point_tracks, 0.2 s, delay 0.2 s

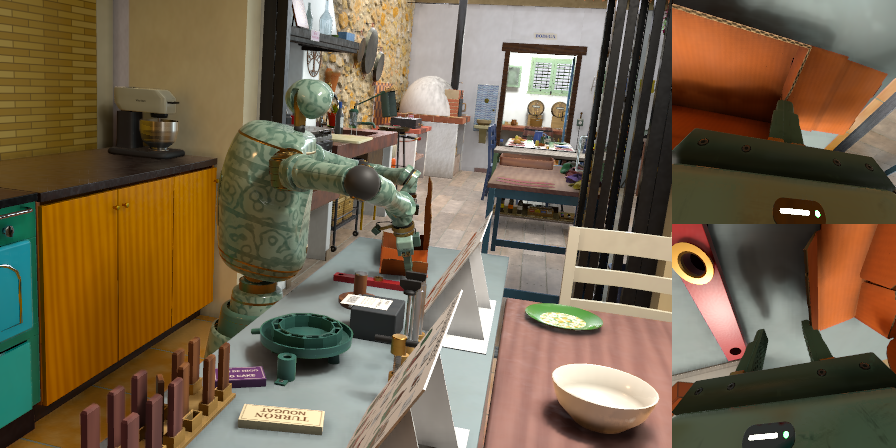R 224 135 2028, 17 89 41, 9 -43 90, 49. L 246 37 2394, -6 97 23, 7 -22 97, 0. Base. Camera 1372, 7 -98 -21
0: (403.0, 232.2, 1.979)
1: (408.0, 272.5, 1.998)
2: (407.9, 261.5, 2.059)
10: (405.6, 200.7, 2.367)
11: (402.7, 232.6, 2.403)
12: (402.9, 233.9, 2.384)
base: (0.000, 0.000, 0.000)

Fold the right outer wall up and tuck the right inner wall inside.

0: (398.1, 224.2, 2.017)
1: (408.2, 260.0, 2.065)
2: (408.9, 239.8, 2.125)
10: (405.5, 204.9, 2.371)
11: (402.1, 236.6, 2.407)
12: (402.3, 237.9, 2.388)
base: (0.000, 0.000, 0.001)
